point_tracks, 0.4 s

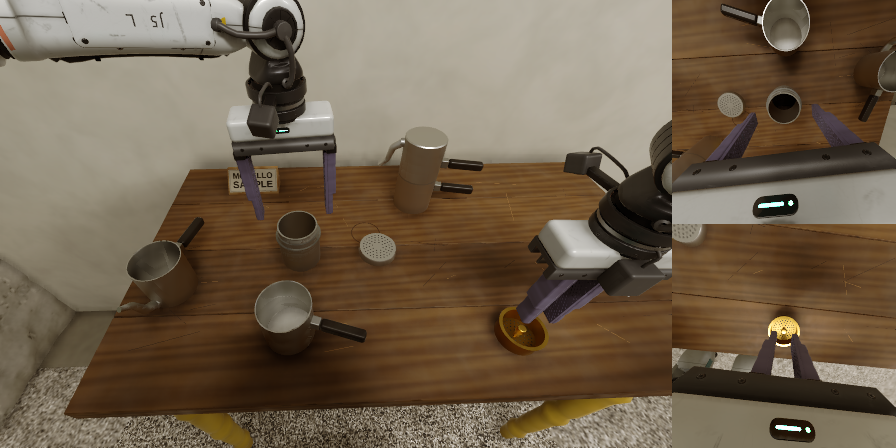R 288 124 412, 0 68 73, 100 0 0, 26. L -69 -28 483, 0 69 73, -99 10 -8, 102. Base. Camera 467, 0 -69 -73
0: (593.6, 260.7, 0.325)
1: (522.4, 310.7, 0.413)
2: (555.1, 310.8, 0.412)
10: (284.1, 141.9, 0.396)
11: (256.2, 209.6, 0.478)
12: (330.1, 202.9, 0.488)
base: (0.000, 0.000, 0.000)

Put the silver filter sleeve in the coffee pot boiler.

10: (287.4, 161.3, 0.417)
11: (260.2, 222.9, 0.499)
12: (330.9, 216.3, 0.509)
